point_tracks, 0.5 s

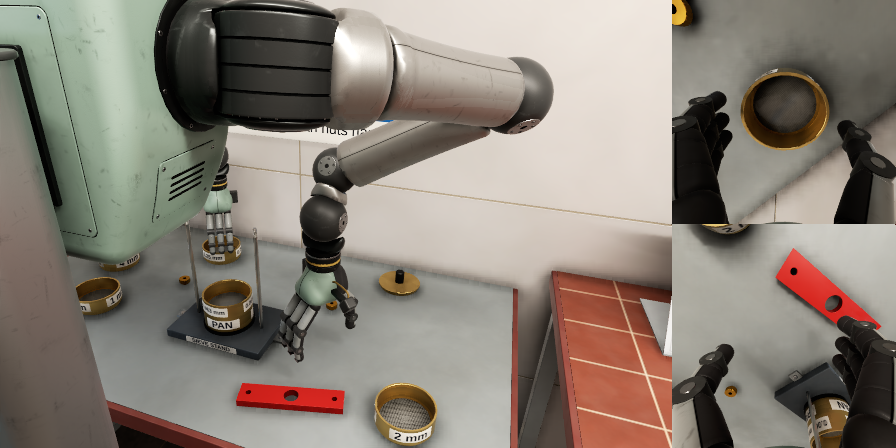R -25 200 842, -2 90 44, -82 23 -52, 109, tips 0 -64 145, 23 62 147, 0 62 147, -23 62 147. L -319 35 1270, -3 90 43, -26 -42 87, 116, tips 0 68 145, 23 -66 147, 0 -66 146, -23 -66 147. Base. Camera 650, 1 -90 -43
0: (321.8, 276.6, 0.790)
1: (349.4, 320.3, 0.876)
2: (290.4, 345.2, 0.809)
3: (0.000, -0.064, 0.145)
4: (0.023, 0.062, 0.147)
5: (0.000, 0.062, 0.147)
6: (-0.023, 0.062, 0.147)
10: (215.9, 195.3, 1.218)
11: (218.5, 225.1, 1.329)
12: (220.6, 247.3, 1.210)
13: (0.000, 0.068, 0.145)
14: (0.023, -0.066, 0.147)
15: (0.000, -0.066, 0.146)
16: (-0.023, -0.066, 0.147)
base: (0.000, 0.000, 0.000)

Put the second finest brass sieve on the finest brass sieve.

0: (321.9, 276.6, 0.790)
1: (349.5, 320.2, 0.876)
2: (290.4, 345.2, 0.809)
4: (0.023, 0.061, 0.147)
10: (217.6, 204.6, 1.231)
11: (220.2, 235.4, 1.330)
12: (222.0, 253.7, 1.234)
13: (0.000, 0.055, 0.145)
14: (0.023, -0.053, 0.147)
15: (0.000, -0.051, 0.147)
16: (-0.023, -0.053, 0.147)
